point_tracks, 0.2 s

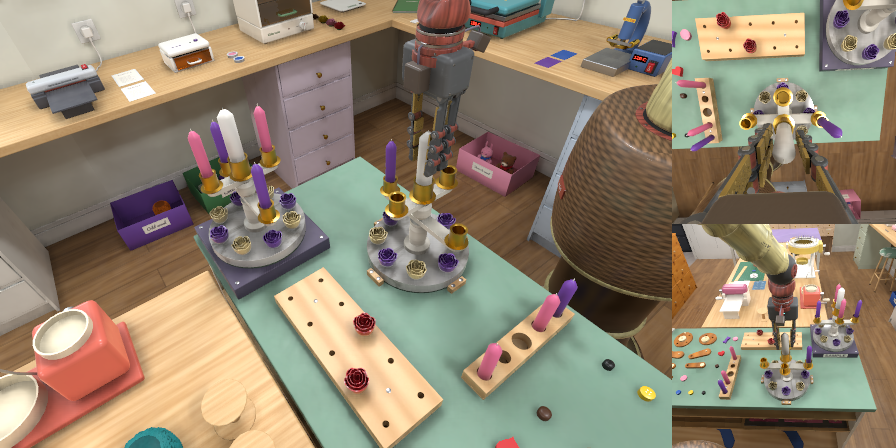R 152 -117 656, 6 72 69, -57 -54 61, 37. Camera 639, -7 -71 -70
0: (432.7, 85.6, 0.573)
1: (437.2, 161.5, 0.639)
2: (413.1, 146.8, 0.674)

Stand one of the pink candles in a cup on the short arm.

0: (432.9, 81.5, 0.569)
1: (437.4, 158.3, 0.635)
2: (413.1, 143.7, 0.670)
